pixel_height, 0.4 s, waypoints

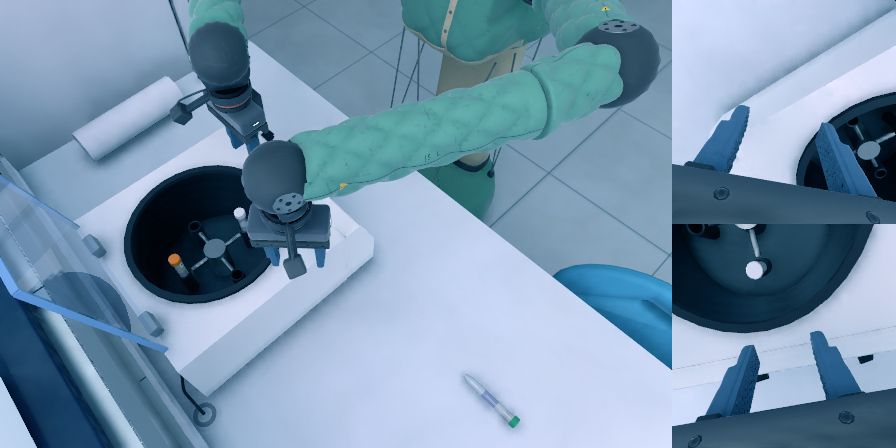R -186 670 575, -1 100 -1, -67 1 74, 46. L -83 673 353, 1 100 0, -100 1 5, 60. Camera 956, -3 85 52, 100 4 0

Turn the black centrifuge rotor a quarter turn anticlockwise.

R271110303501500500500 L246233275500500500500
